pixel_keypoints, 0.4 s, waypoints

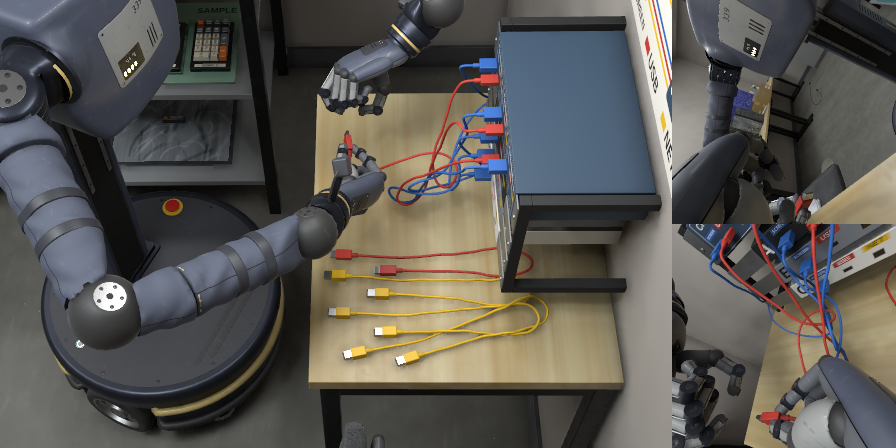R 21 -115 1600, -24 -64 73, 92 9 38, 0, tips 15 39 124, 16 56 126, 7 45 63, -10 42 56, -22 41 51. L 23 -166 1594, -15 90 42, 97 4 25, 10, tips 18 -29 106, 18 -65 108, 6 -44 74, -10 -40 66, -21 -39 59. Camera 1394, -3 -55 -84

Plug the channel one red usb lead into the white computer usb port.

R532466500506391499520394500t505534483i508465480m500500500r500500499l500500500 L523231500524342501503341500t500502500i500498499m500500499r500500500l500500500
